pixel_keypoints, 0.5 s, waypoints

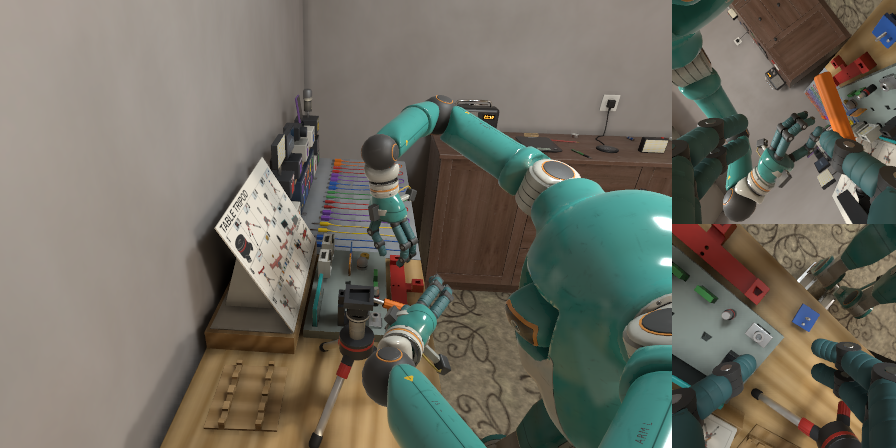R 125 66 991, 16 89 42, 63 24 -74, 45, tips 0 -32 145, 12 31 146, -12 31 147. L 149 132 788, 34 -28 90, -64 63 44, 59, tips 0 39 145, 12 -38 147, -12 -38 147. Base. Camera 747, 1 -88 -47

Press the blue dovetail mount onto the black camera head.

R555483629563538621570555616t500500501i500500500m500500500 L570661500567630502601590499t500500500i500500500m500500500 B500500500
